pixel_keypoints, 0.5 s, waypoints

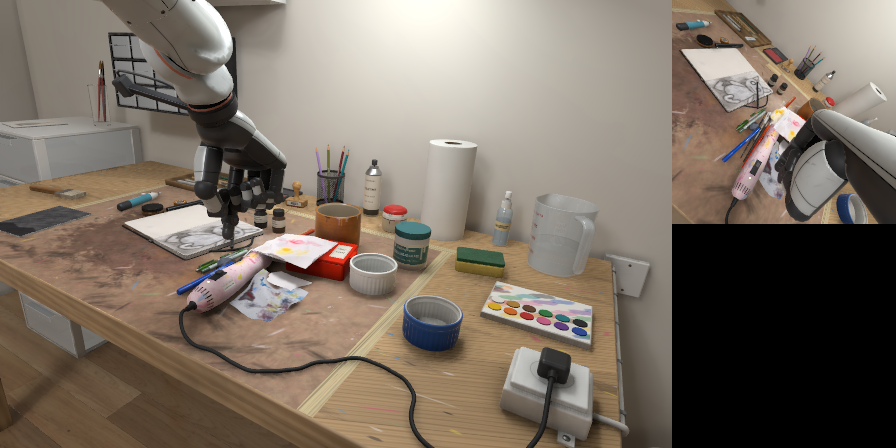R -172 9 686, -9 97 22, 35 -17 92, 0, tips 30 63 114, 24 68 177, 9 62 106, -14 57 94, -32 55 85. Camera 392, 4 -94 -35

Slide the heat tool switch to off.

R387414542382522543389518541t500500500i500500500m500500501r500500500l501500501
